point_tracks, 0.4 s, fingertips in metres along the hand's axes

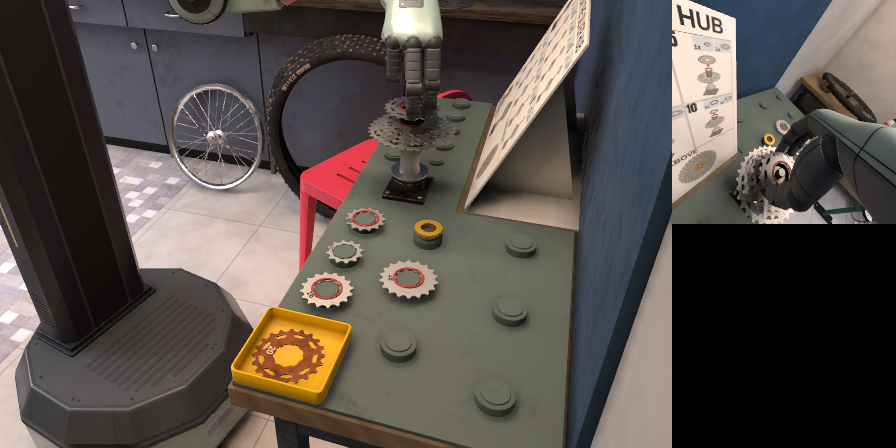R 123 -189 906, 3 82 57, -8 57 -82, 56, tips 19 19 149, 31 91 150, 8 97 150, -14 51 68. Camera 530, -3 -82 -57
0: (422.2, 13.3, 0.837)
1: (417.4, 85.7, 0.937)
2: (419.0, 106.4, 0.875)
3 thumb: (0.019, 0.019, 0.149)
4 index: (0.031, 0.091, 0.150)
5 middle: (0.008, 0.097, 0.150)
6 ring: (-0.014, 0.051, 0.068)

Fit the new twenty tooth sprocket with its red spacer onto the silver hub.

0: (422.1, 15.2, 0.839)
1: (417.5, 89.2, 0.932)
2: (418.9, 105.9, 0.882)
3 thumb: (0.020, 0.031, 0.147)
4 index: (0.030, 0.086, 0.149)
5 middle: (0.008, 0.091, 0.149)
